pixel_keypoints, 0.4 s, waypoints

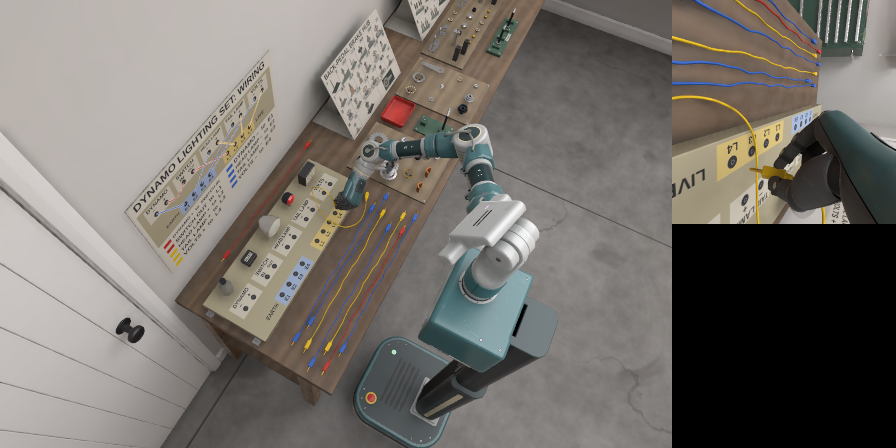R 6 -69 1623, -69 31 65, 8 93 -36, 1, tips 15 35 125, 18 56 126, 7 45 63, -10 43 56, -22 42 51. Base. Camera 1482, 2 -46 -89

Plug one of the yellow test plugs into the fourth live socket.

R531459520501469510501474511t503513496i501488496m500500500r500500500l501500501 B500499500
